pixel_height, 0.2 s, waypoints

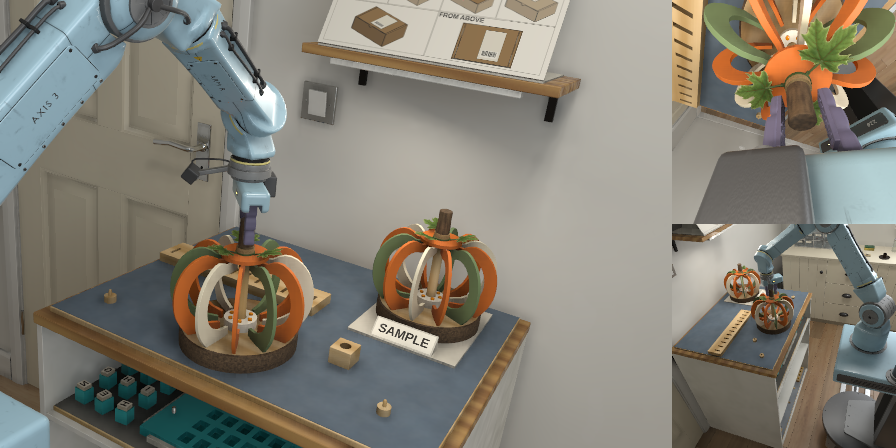R -103 395 1017, 0 100 0, 28 0 -96, 34. Base. Camera 610, 4 34 94, 99 -12 0

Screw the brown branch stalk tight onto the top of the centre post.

R240227216500444500500 B500500500
